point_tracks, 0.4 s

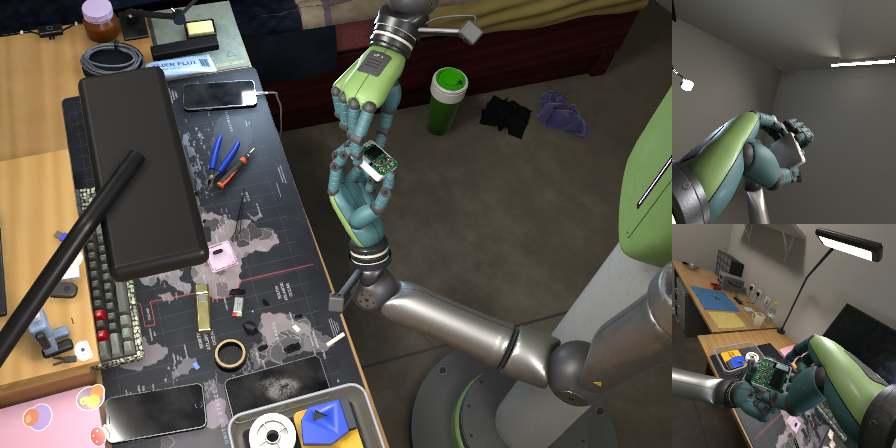R 46 -105 1034, -7 83 55, -56 42 -71, 27, tips 15 18 124, 16 75 125, 6 45 63, -10 42 56, -22 41 51. L 53 -81 1040, 40 -62 -68, 72 67 -18, 48, tips 15 -20 124, 23 -82 125, 6 -83 125, -10 -40 63, -21 -39 57. Camera 1144, 7 -55 -83
0: (376.4, 67.0, 0.969)
1: (376.6, 142.5, 1.051)
2: (358.7, 154.3, 1.017)
3: (0.015, 0.018, 0.124)
4: (0.016, 0.075, 0.125)
5: (0.006, 0.045, 0.063)
6: (-0.010, 0.042, 0.056)
7: (-0.022, 0.041, 0.051)
10: (338.4, 218.1, 1.121)
11: (390.4, 181.1, 1.034)
12: (355.1, 149.7, 1.046)
13: (0.015, -0.020, 0.124)
14: (0.023, -0.082, 0.125)
15: (0.006, -0.083, 0.125)
16: (-0.010, -0.040, 0.063)
17: (-0.021, -0.039, 0.057)

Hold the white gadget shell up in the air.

0: (376.5, 67.0, 0.968)
1: (374.5, 143.9, 1.047)
2: (361.0, 152.8, 1.021)
3: (0.016, 0.021, 0.124)
4: (0.016, 0.072, 0.125)
5: (0.006, 0.044, 0.063)
6: (-0.010, 0.043, 0.056)
7: (-0.021, 0.041, 0.052)
10: (338.4, 218.2, 1.122)
11: (386.4, 177.7, 1.035)
12: (358.8, 153.2, 1.045)
13: (0.018, -0.053, 0.113)
14: (0.023, -0.062, 0.122)
15: (0.006, -0.064, 0.121)
16: (-0.010, -0.040, 0.059)
17: (-0.021, -0.040, 0.053)
